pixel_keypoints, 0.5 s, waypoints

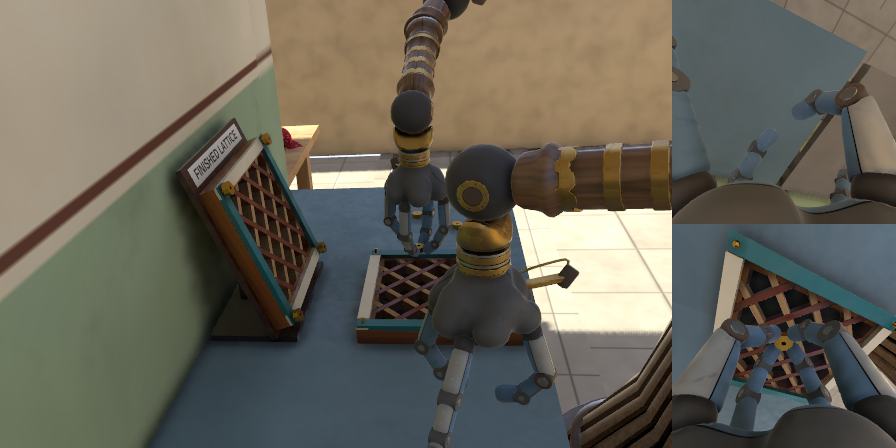R 172 42 1332, 10 90 42, 87 13 -48, 19, tips 0 -19 178, 19 0 178, -1 19 178, -20 0 178. L 183 210 804, 9 90 42, 85 15 -51, 33, tips 0 26 163, 146 0 157, 0 -26 162, -146 0 158. Base. Camera 713, -9 -90 -42

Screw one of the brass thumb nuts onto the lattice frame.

R544488421541572417554571431t500510494i484499492m502484491r516502491 L645628500666758499622738501t500499500i500500500m500501500r500500500 B500500500
